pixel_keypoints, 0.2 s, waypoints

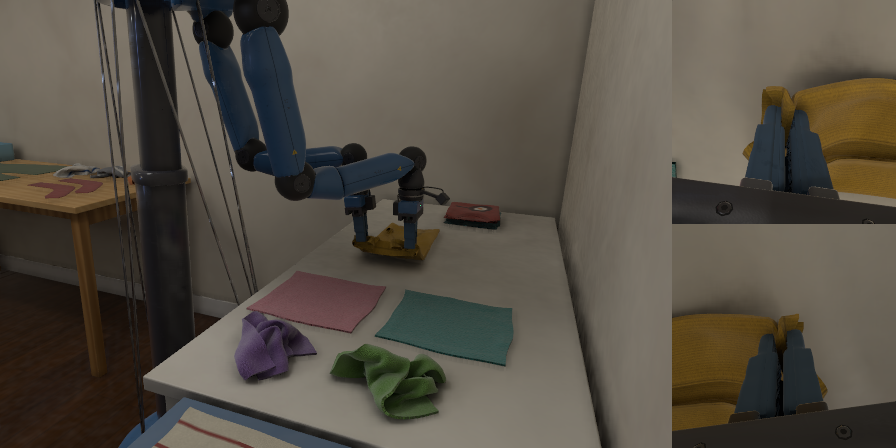R 202 52 1289, 3 97 26, -36 25 -90, 8. L 73 35 1337, 12 97 22, 36 -25 90, 8. Base. Camera 1287, 2 -96 -28

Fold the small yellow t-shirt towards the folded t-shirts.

R576451505575513502574516507 L522443505527504502525507508 B500500500
